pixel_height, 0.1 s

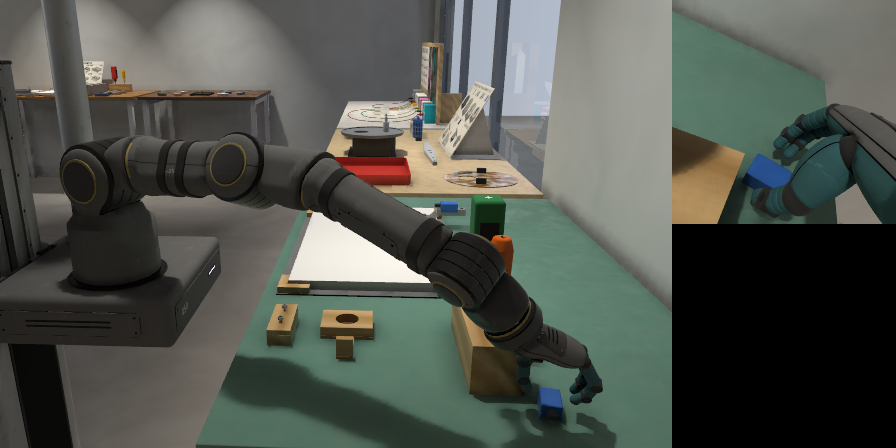R 258 401 605, 10 94 34, 96 0 -29, 42, tips 13 12 104, 20 66 106, 5 66 106. Base. Camera 435, 0 30 95, 100 1 0

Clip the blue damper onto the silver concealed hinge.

R549398018500501500499t500500500i499500500m500500500 B500500500
